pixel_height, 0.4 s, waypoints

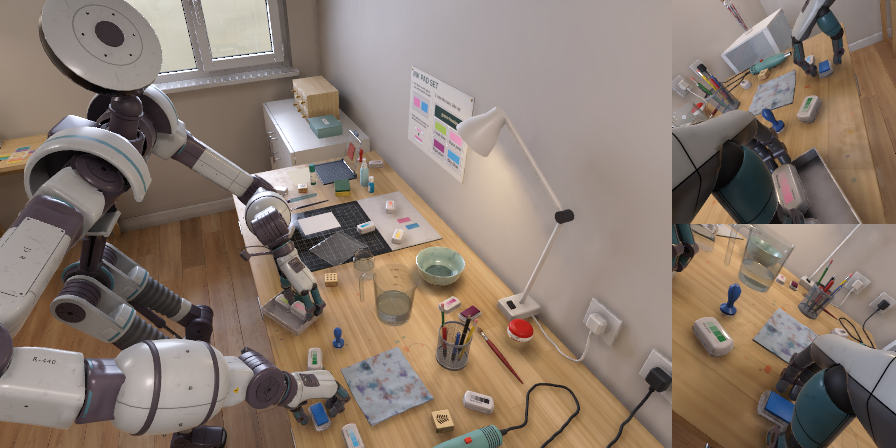R -86 910 548, 0 100 -1, 92 0 40, 45, tips 21 25 153, 34 91 155, 9 91 154. L -142 890 863, -1 100 1, -76 -1 65, 59, tips 22 -16 153, 34 -95 154, 9 -95 154. Base. Camera 935, -3 57 82, 100 5 0

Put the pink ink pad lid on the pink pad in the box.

R317411025500500500501t500500500i500500500m500500500 L301305045500500500503t500501500i500499500m500499500 B500500500
